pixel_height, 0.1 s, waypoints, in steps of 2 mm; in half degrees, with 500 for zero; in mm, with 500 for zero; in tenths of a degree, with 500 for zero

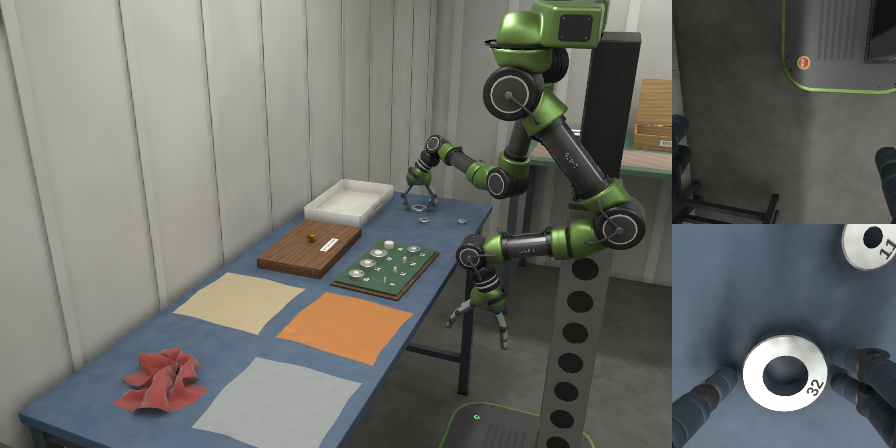R 298 812 2163, 4 100 0, 99 -4 -10, 66, tips 0 -42 146, 12 40 147, -12 41 147. L 361 886 1411, -15 98 14, 86 20 -46, 126, tips 0 75 145, 12 -74 147, -12 -74 147. Base. Camera 1690, 0 38 93, 100 1 0

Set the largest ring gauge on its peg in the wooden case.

R418205439501501501472t500519497i500485498m500485498 L476332402 B500500500
